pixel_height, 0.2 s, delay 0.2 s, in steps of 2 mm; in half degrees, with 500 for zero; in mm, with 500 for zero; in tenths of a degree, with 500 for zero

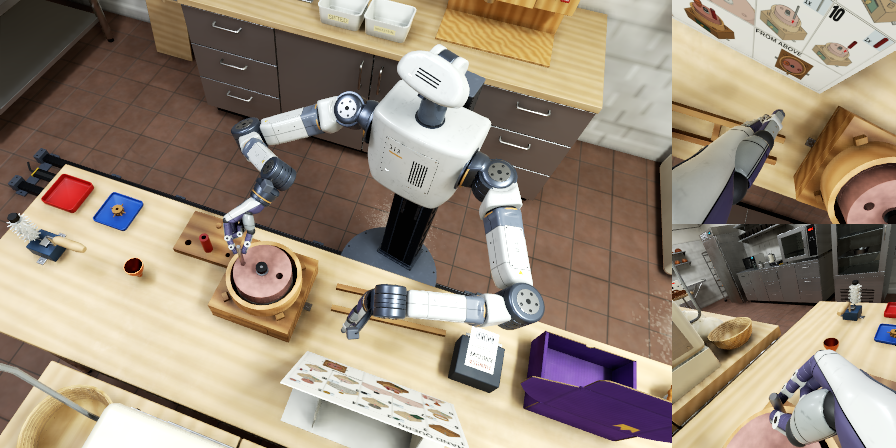R -211 1054 565, 2 63 -77, -100 1 -2, 2, tips 15 34 124, 16 56 125, 7 45 62, -10 43 56, -22 41 51. L 48 1097 451, -66 42 63, -30 -91 29, 29, tips 56 -104 74, 27 -144 97, 5 -153 102, -18 -145 97, -39 -123 85. Base. Camera 2134, 3 85 52, 100 -4 0

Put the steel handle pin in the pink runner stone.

R239252528500500500498t501511496i502490496m500500500r500500500l500499500 L337297519500500500499t501501501i500500500r500500501l500500500 B500500500
